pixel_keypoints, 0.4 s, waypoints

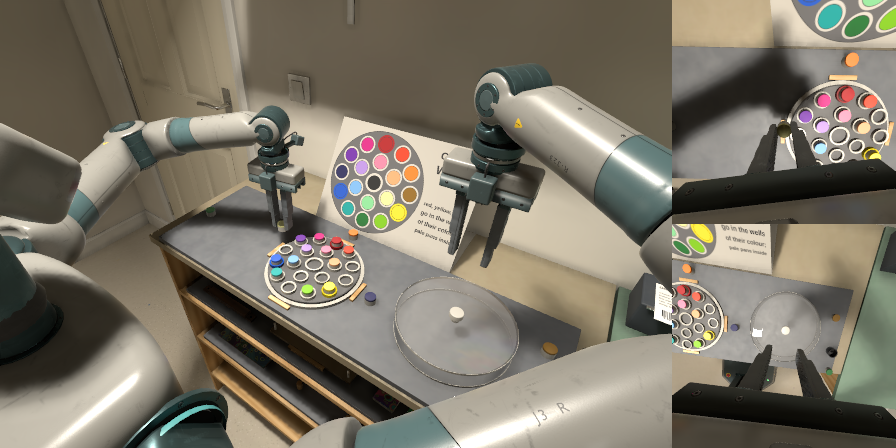R 223 46 622, 2 80 60, 81 34 -47, 44. L -137 -4 953, 1 79 61, 90 26 -36, 25. Base. Camera 664, -1 -80 -61

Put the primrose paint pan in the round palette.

R648448499 L468473412475537424468534414 B500500500
